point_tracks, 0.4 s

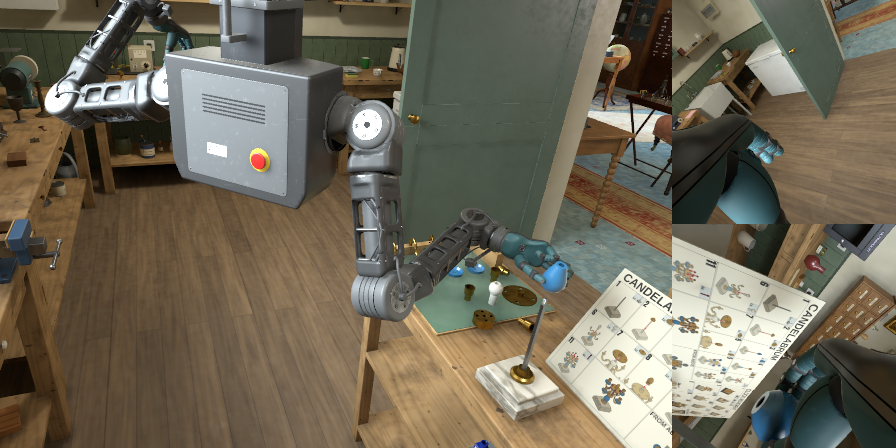R 475 119 1093, 23 50 -84, 96 2 27, 44, tips 16 16 124, 24 76 125, 6 74 125, -10 43 56. L -467 -480 1498, -6 89 46, -44 39 -81, 96, tips 15 12 123, 21 -106 124, 4 -106 125, -13 -107 122. Base. Camera 861, 6 -89 -46
0: (522.7, 248.0, 1.194)
1: (540.0, 277.7, 1.084)
2: (564.5, 277.5, 1.102)
3: (0.016, 0.016, 0.124)
4: (0.024, 0.076, 0.125)
5: (0.006, 0.074, 0.125)
6: (-0.010, 0.043, 0.056)
10: (175.7, 19.8, 1.443)
11: (165.2, 65.3, 1.451)
12: (192.1, 60.4, 1.545)
13: (0.015, 0.012, 0.123)
14: (0.021, -0.106, 0.124)
15: (0.004, -0.106, 0.125)
16: (-0.013, -0.107, 0.122)
base: (0.000, 0.000, 0.000)

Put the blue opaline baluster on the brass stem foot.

0: (522.7, 257.4, 1.150)
1: (537.9, 282.6, 1.037)
2: (560.0, 282.6, 1.043)
3: (0.016, 0.036, 0.120)
4: (0.023, 0.066, 0.124)
5: (0.006, 0.064, 0.122)
10: (175.8, 19.8, 1.443)
11: (165.2, 65.3, 1.451)
12: (192.1, 60.4, 1.545)
